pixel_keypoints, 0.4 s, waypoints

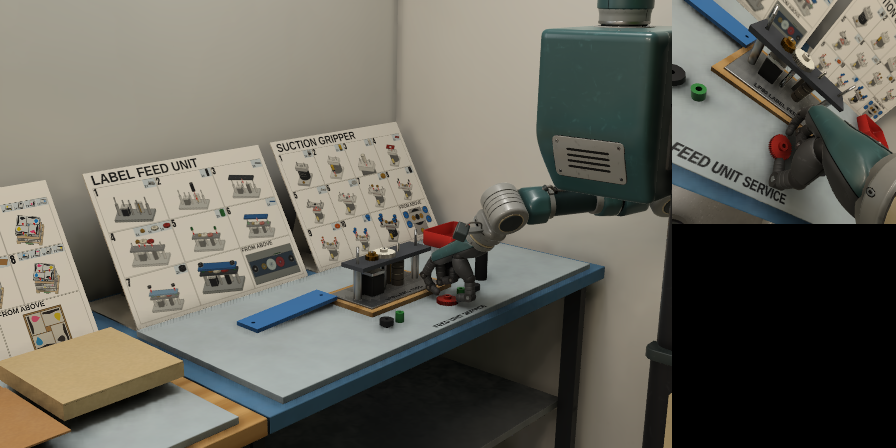R 213 144 1702, 0 96 27, -72 -19 67, 26, tips 17 19 107, 17 74 108, 6 45 62, -10 42 56, -22 42 51. Base. Camera 597, 0 -97 -26

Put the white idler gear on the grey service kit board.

R597466496606561495585553497t499497501i499506500m500499510r500498508l500498504 B500500500
